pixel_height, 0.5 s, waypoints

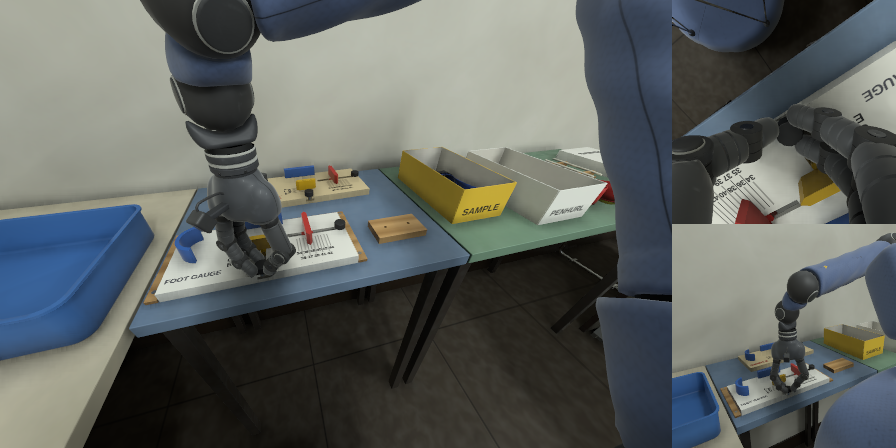R -133 292 282, 0 100 0, -92 0 39, 10, tips 0 -16 175, 15 12 177, -15 22 178. Base. Camera 335, 0 59 81, 100 0 0

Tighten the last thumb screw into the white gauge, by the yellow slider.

R261262043500501500510t500494500i500506500m500506500 B500500500
